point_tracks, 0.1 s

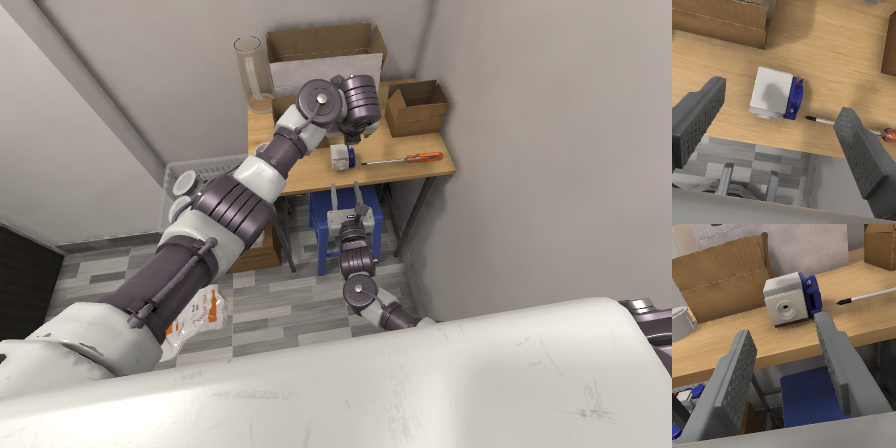R 22 -103 781, -12 -86 49, 99 -11 6, 50. L 23 -224 733, -7 -7 100, 99 -11 6, 95. Camera 1409, 0 -49 -87
0: (349.9, 223.2, 0.723)
1: (330.3, 185.8, 0.779)
2: (356.3, 183.2, 0.783)
10: (350.1, 120.0, 0.613)
11: (367.0, 131.6, 0.736)
12: (321.5, 135.8, 0.729)

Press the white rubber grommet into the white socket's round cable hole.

done
